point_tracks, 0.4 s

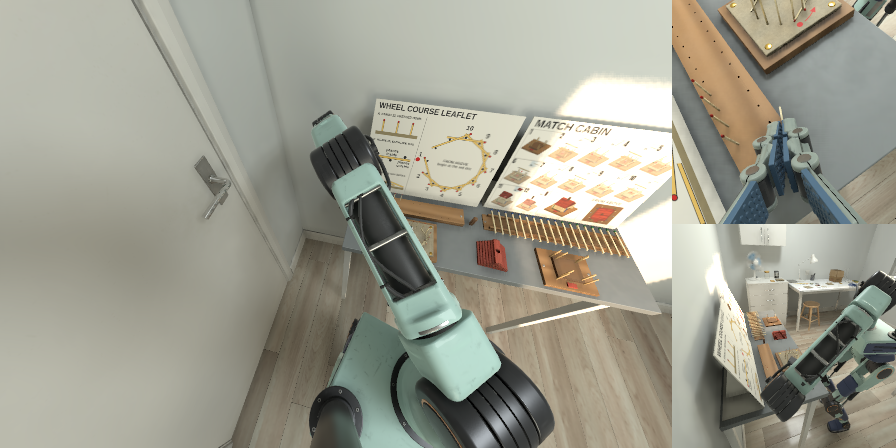R 120 -81 779, 52 72 45, -58 69 -44, 1. Camera 649, 0 -54 -84
0: (352.7, 171.2, 0.725)
1: (371.0, 197.9, 0.784)
2: (368.0, 201.7, 0.775)

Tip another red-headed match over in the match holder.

0: (352.7, 171.2, 0.725)
1: (371.8, 196.8, 0.786)
2: (367.1, 202.7, 0.772)
